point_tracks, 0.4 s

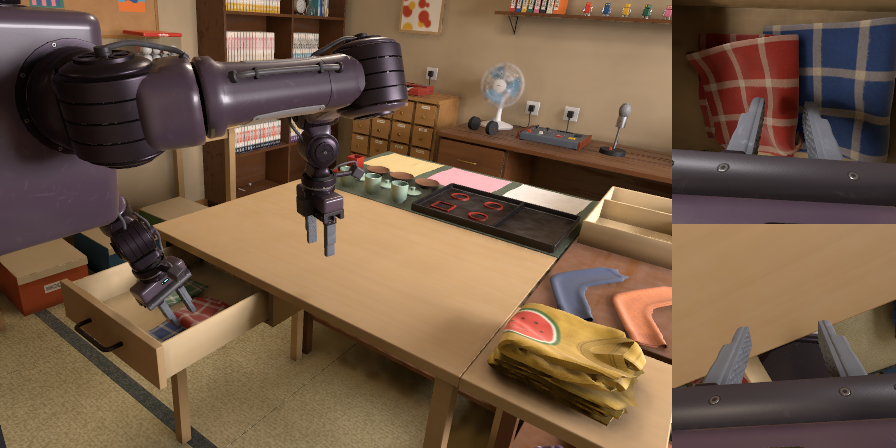R -33 41 1022, 1 90 43, 55 36 -76, 59. L -335 196 1062, 29 79 55, -58 60 -55, 34. Base. Camera 1332, 6 -92 -39
0: (318.1, 189.1, 0.970)
1: (309.8, 235.1, 1.052)
2: (329.7, 249.9, 0.992)
10: (154.5, 272.8, 0.997)
11: (172.0, 321.7, 1.048)
12: (190.7, 304.4, 1.077)
base: (0.000, 0.000, 0.000)

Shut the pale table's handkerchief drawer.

0: (318.1, 189.1, 0.970)
1: (309.9, 235.2, 1.052)
2: (329.7, 249.9, 0.992)
10: (151.0, 265.2, 0.989)
11: (167.7, 316.0, 1.038)
12: (189.4, 296.2, 1.072)
